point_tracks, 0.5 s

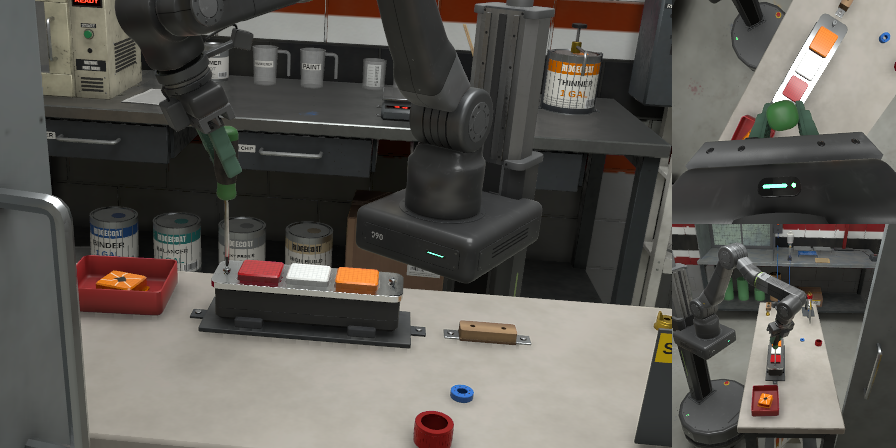R -150 -83 1066, 31 79 53, 51 33 -80, 33. Base. Camera 546, 5 -93 -36
0: (188.9, 83.5, 1.003)
1: (217.1, 156.6, 1.086)
2: (232.3, 167.0, 1.045)
base: (0.000, 0.000, 0.000)

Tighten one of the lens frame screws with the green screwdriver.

0: (190.1, 89.4, 1.006)
1: (218.8, 163.0, 1.086)
2: (231.3, 171.7, 1.052)
